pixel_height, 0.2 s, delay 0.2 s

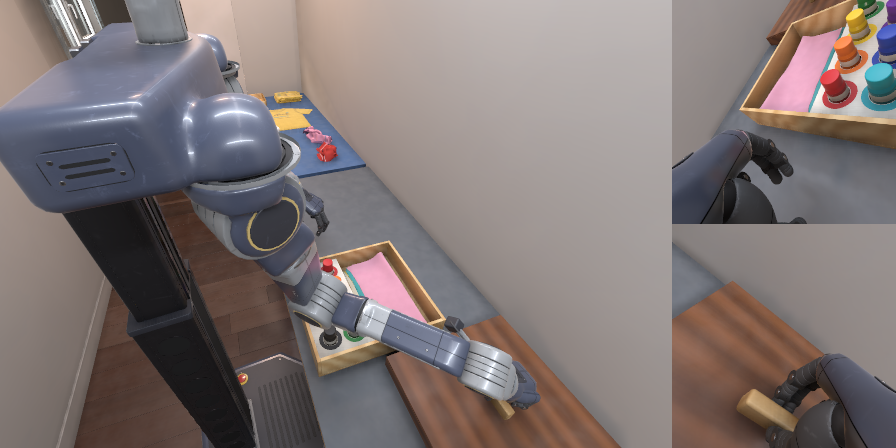R 325 684 285, 0 100 0, 94 1 33, 12, tips 16 33 124, 25 60 125, 9 60 125, -10 40 58, -21 39 53. L -87 652 786, 0 100 0, -94 0 35, 42, tips 15 -18 124, 23 -75 125, 6 -75 125, -10 -40 66, -21 -39 59. Base. Camera 750, 0 63 78, 100 1 0

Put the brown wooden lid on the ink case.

R499385098500500500488t503534483i496480492m497482491r500500499l500501499 L310228098500500500499t500500500m500500500r500500500l500500500
